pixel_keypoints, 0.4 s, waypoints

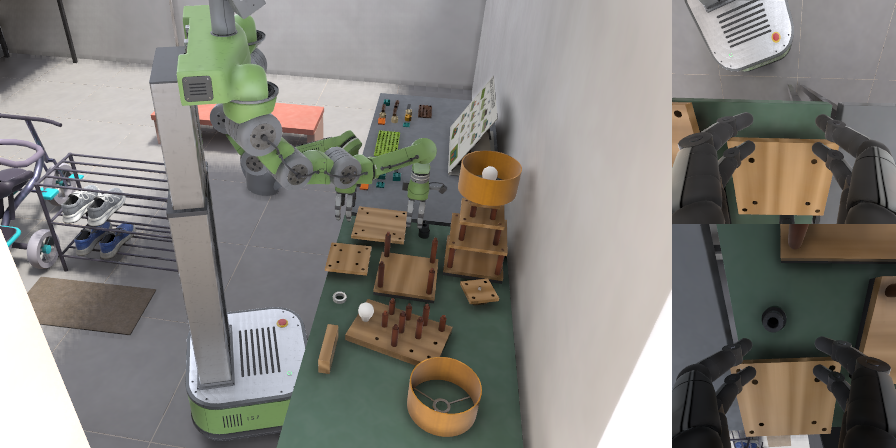R 268 -24 1973, -2 81 58, -19 57 -80, 70, tips 18 -43 147, 18 43 146, -18 43 147, -18 -42 147. L 34 -48 2006, -1 81 59, 18 -58 79, 69, tips 18 43 147, 18 -43 147, -18 -43 147, -18 43 147. Base. Camera 1228, 1 -81 -59

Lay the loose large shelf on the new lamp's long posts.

R581444501579476503577501499t500499499i500500500m500500500r500500500 L509433500511466502507490498i500500499m500500499r500500499 B500500500
